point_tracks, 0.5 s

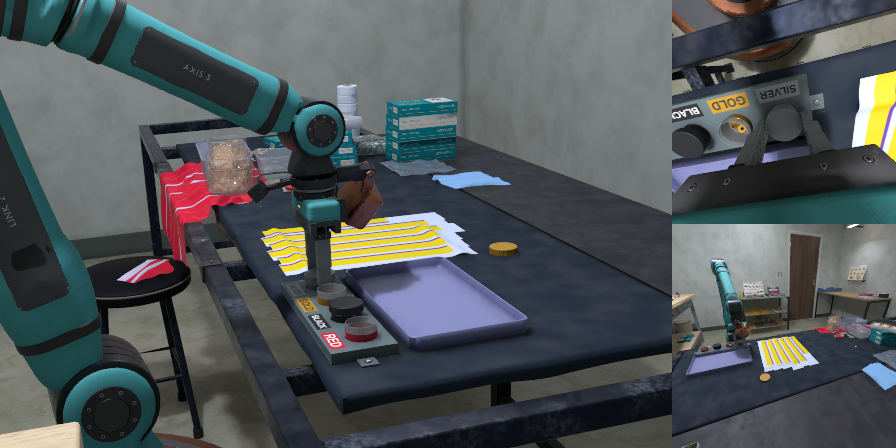R -26 73 1321, 5 96 27, -28 -24 93, 46. Camera 464, -5 -96 -27
0: (313.6, 194.6, 1.290)
1: (324.0, 277.2, 1.291)
2: (312.7, 264.4, 1.352)

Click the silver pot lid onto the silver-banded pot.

0: (313.6, 194.6, 1.289)
1: (323.1, 276.2, 1.295)
2: (313.4, 265.4, 1.347)
